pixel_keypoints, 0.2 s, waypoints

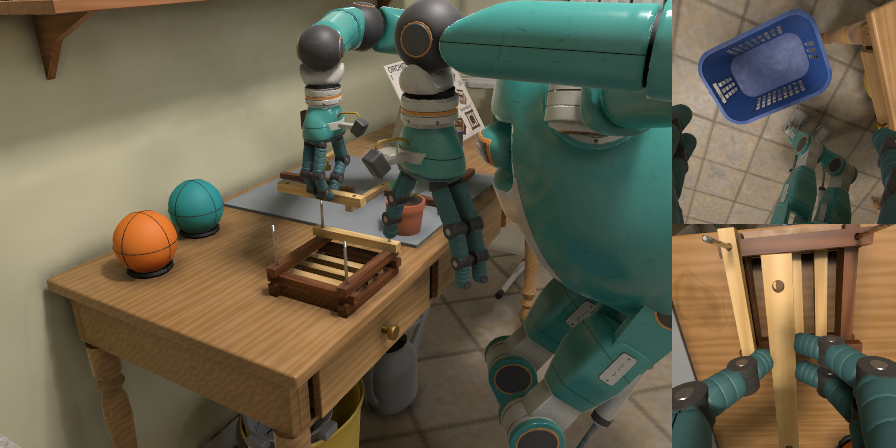R -12 -61 1026, 5 92 40, -57 35 -74, 12, tips 0 -15 145, 12 14 147, -12 14 147. L 106 28 684, 5 92 39, -50 -32 81, 126, tips 0 75 145, 12 -74 147, -12 -74 147. Base. Camera 514, -5 -92 -39

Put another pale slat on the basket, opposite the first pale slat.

R485360453492463452485468459t500523488i500481492m500481492 L591384500554504500633570500 B500500500
